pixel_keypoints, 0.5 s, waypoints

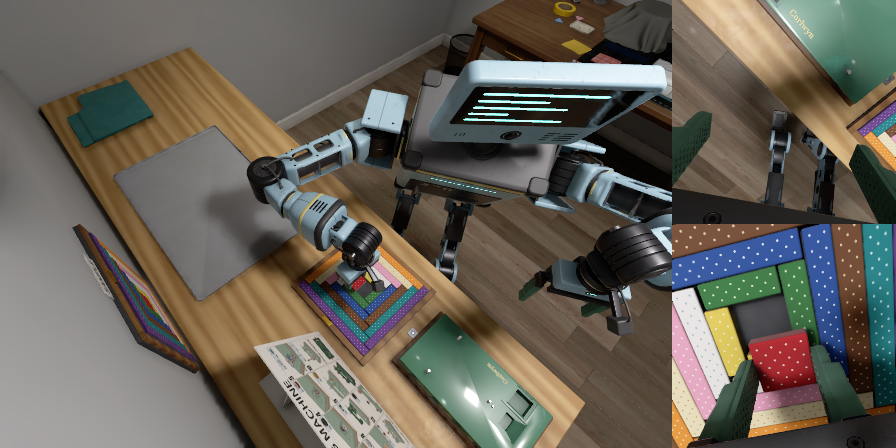R 54 151 957, -3 52 85, -73 57 -37, 43. L 434 155 688, -3 53 85, -96 -23 12, 110. Base. Camera 948, 3 -53 -85

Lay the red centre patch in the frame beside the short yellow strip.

R532560506534577504520596507 L756579500 B500500500
